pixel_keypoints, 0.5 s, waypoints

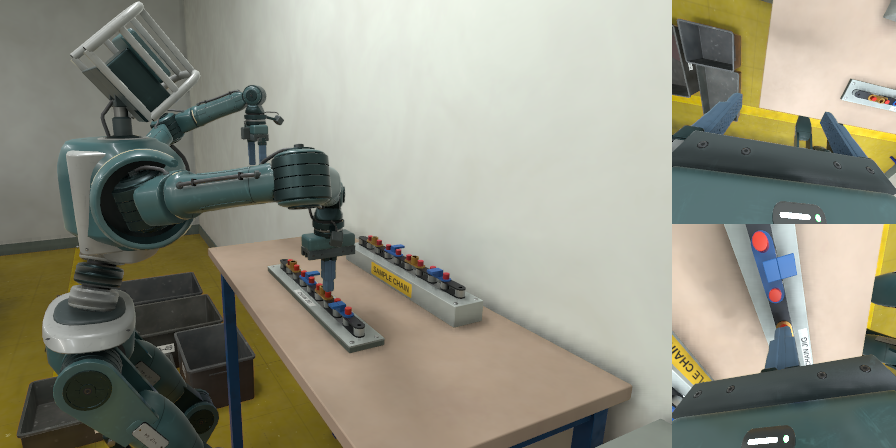R -17 138 1076, -1 97 25, -90 10 -42, 0. L -251 -194 1527, 0 97 24, 42 22 -88, 110. Base. Camera 1316, 0 -97 -25

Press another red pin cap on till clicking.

R491521503497596505486599502 L419351500 B500500500
